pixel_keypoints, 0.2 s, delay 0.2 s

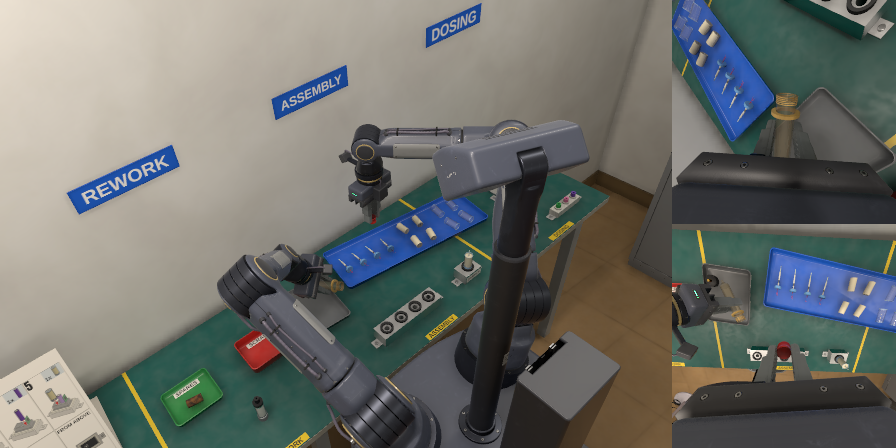R 93 -23 1356, 9 73 67, 69 -54 49, 19. L -26 172 1456, 49 35 80, -18 94 -30, 24. Base. Camera 1985, -10 -73 -67

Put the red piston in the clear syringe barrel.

R531432499530490501538481498 L466586489499584486494567484 B500500500
